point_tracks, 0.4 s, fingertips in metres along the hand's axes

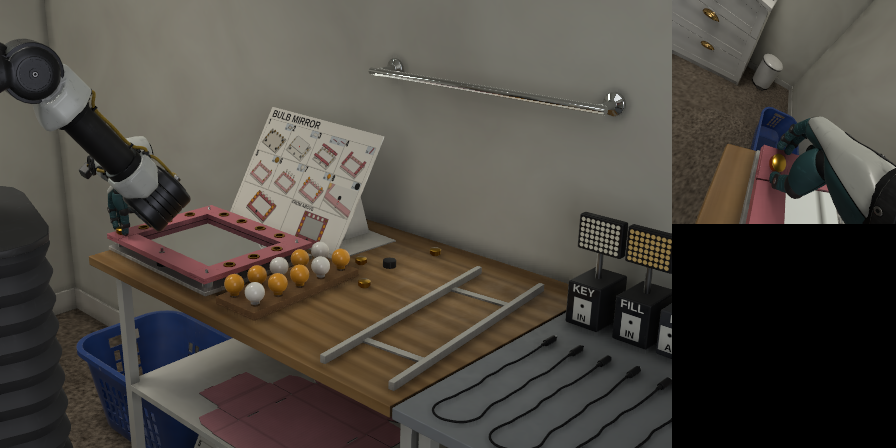R -497 6 2139, 1 94 33, -46 -29 84, 34, tips 15 22 125, 24 71 125, 6 72 125, -10 40 66, -22 39 59. Base. Camera 779, -1 -94 -34
0: (116.6, 176.0, 2.099)
1: (124.3, 229.0, 2.116)
2: (118.1, 222.1, 2.161)
3 thumb: (0.015, 0.022, 0.125)
4 index: (0.024, 0.071, 0.125)
5 middle: (0.006, 0.072, 0.125)
6 ring: (-0.010, 0.040, 0.066)
7 little: (-0.022, 0.039, 0.059)
base: (0.000, 0.000, 0.000)

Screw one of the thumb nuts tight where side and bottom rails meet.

0: (115.7, 176.6, 2.095)
1: (122.9, 229.1, 2.117)
2: (117.7, 223.4, 2.154)
3 thumb: (0.015, 0.027, 0.125)
4 index: (0.024, 0.068, 0.126)
5 middle: (0.006, 0.067, 0.125)
7 little: (-0.021, 0.039, 0.058)
